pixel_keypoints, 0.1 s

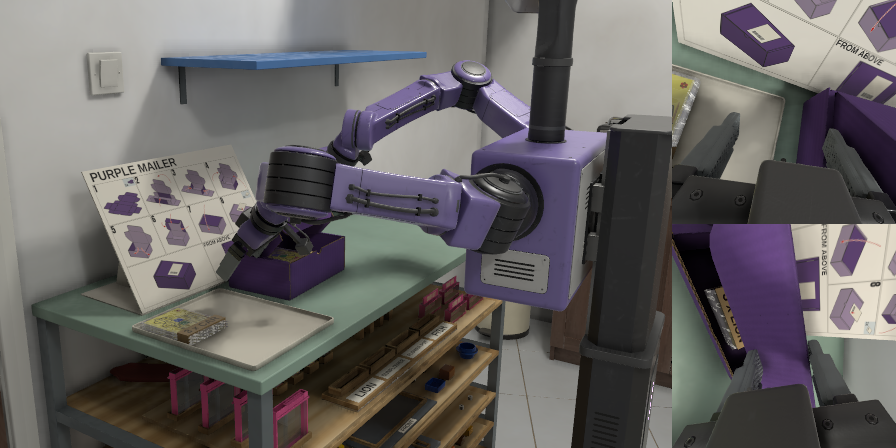R -59 -45 1542, -51 70 51, -69 -68 24, 52. L -191 73 1421, -47 62 62, 49 -40 77, 94. Base. Camera 536, 0 -96 -27

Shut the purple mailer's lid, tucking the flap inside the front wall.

R510441501486508505467474500 L429502503420541502387577501 B500500500
